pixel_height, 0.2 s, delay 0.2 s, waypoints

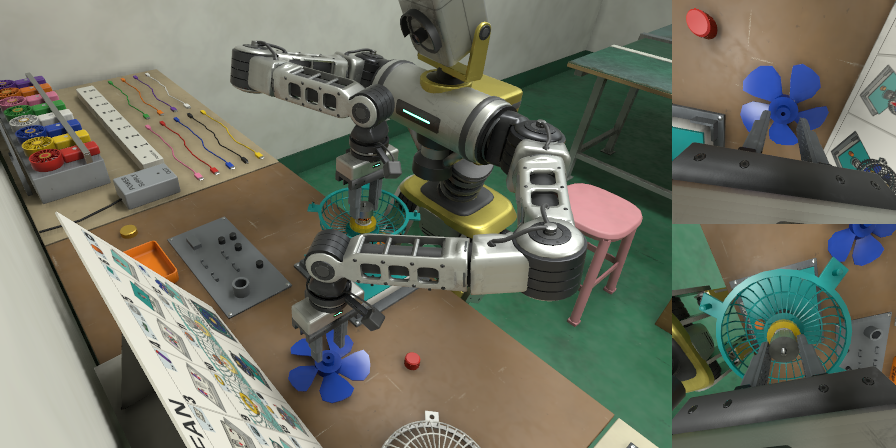R 66 535 739, 0 100 0, -79 0 -62, 37. L 0 661 504, 0 100 0, -78 0 -62, 38. Base. Camera 718, 1 62 79, 100 -2 0

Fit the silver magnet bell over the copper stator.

R363211173500500500490 L327346057500500501500 B500500500
